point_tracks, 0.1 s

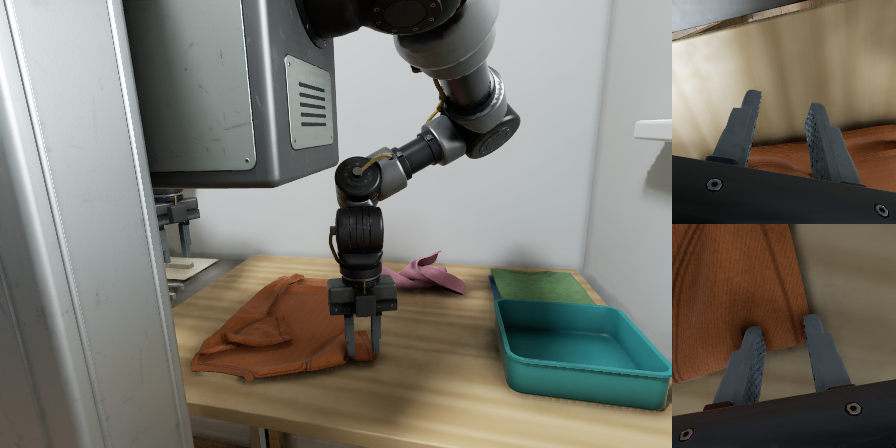R 47 211 666, 5 97 23, 100 -6 8, 31. L -349 66 840, 5 97 24, 66 -21 73, 36. Base. Camera 388, -5 -97 -24
0: (360.1, 280.1, 0.638)
1: (347.6, 346.4, 0.664)
2: (376.8, 343.8, 0.667)
10: (167.0, 199.2, 0.812)
11: (187.1, 250.0, 0.860)
12: (162.7, 256.8, 0.820)
base: (0.000, 0.000, 0.000)

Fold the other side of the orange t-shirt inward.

0: (360.0, 280.6, 0.638)
1: (347.5, 346.8, 0.664)
2: (376.7, 344.2, 0.668)
10: (166.9, 199.2, 0.812)
11: (187.1, 250.1, 0.860)
12: (162.6, 256.8, 0.820)
